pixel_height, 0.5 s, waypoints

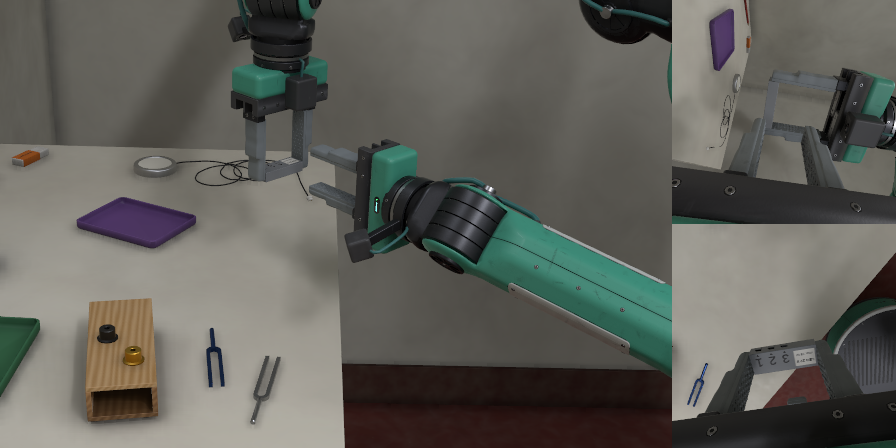R -53 442 1164, -1 100 -1, 70 1 72, 59. L -1 433 1118, -71 -1 70, 1 -100 0, 35. Camera 584, 1 41 91, 100 -3 0

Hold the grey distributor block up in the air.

R285152159500500500489 L310166150500500500500
